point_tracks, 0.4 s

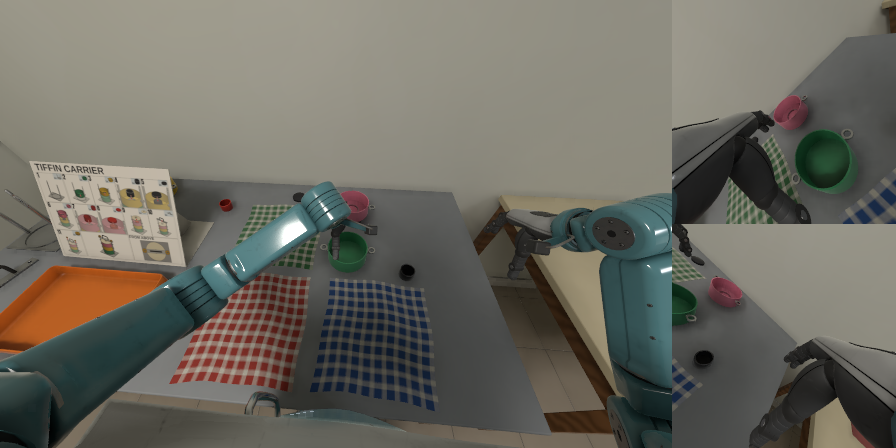R 353 55 479, 0 67 74, 9 -74 67, 96, tips 15 -12 123, 21 106 124, 4 106 125. L 7 26 602, 0 67 74, -9 73 -67, 96, tips 15 36 106, 21 -130 107, 4 -131 108. Base. Head 5 48. Camera 621, 0 -67 -74
0: (538.0, 208.3, 0.390)
1: (512.1, 272.7, 0.440)
2: (490.1, 228.1, 0.518)
3: (0.015, -0.012, 0.123)
4: (0.021, 0.106, 0.124)
5: (0.004, 0.106, 0.125)
10: (338.3, 199.1, 0.514)
11: (335.6, 250.4, 0.563)
12: (339.3, 217.3, 0.641)
13: (0.015, 0.036, 0.106)
14: (0.021, -0.130, 0.107)
15: (0.004, -0.131, 0.108)
base: (0.000, 0.000, 0.000)
head: (0.089, 0.839)

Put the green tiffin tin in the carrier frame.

0: (538.1, 208.4, 0.390)
1: (512.1, 272.7, 0.440)
2: (490.1, 228.1, 0.518)
10: (348.3, 202.2, 0.564)
11: (344.9, 248.8, 0.615)
12: (347.6, 218.2, 0.692)
13: (0.014, 0.036, 0.106)
14: (0.021, -0.129, 0.107)
15: (0.004, -0.130, 0.108)
